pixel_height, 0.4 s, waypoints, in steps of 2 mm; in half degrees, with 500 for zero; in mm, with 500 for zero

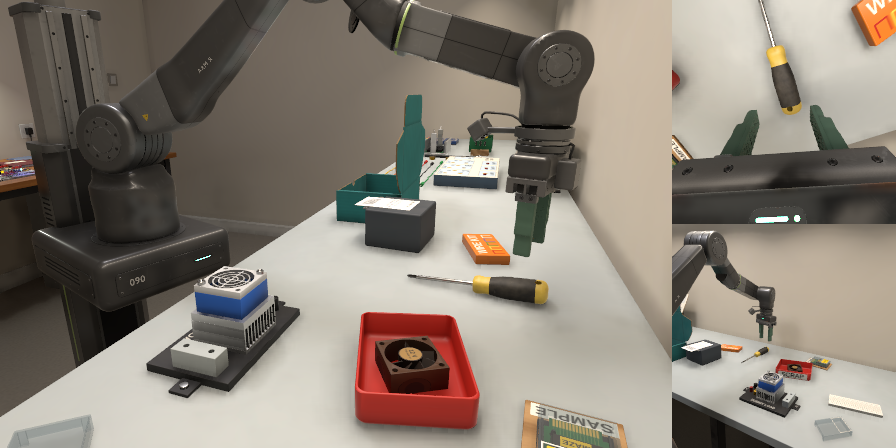R 263 196 563, -1 100 0, 62 0 78, 58. Camera 1089, 0 29 96, 100 1 0

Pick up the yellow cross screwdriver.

R534262429500478499500
